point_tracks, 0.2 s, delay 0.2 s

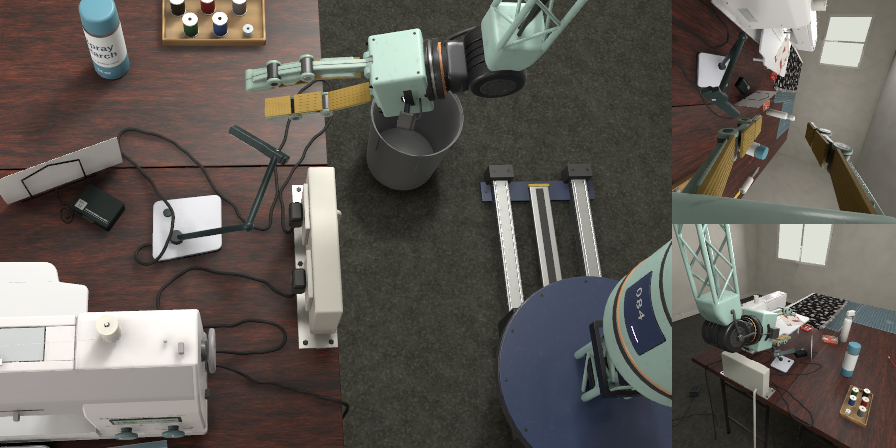R -100 -197 1389, -98 12 18, -21 -29 -93, 88. Camera 1566, 9 -36 -93
0: (346.7, 81.4, 1.367)
1: (278.9, 107.5, 1.439)
2: (259.2, 77.4, 1.339)

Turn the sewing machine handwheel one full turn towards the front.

0: (338.4, 141.8, 1.334)
1: (266.4, 171.6, 1.395)
2: (249.2, 127.8, 1.305)
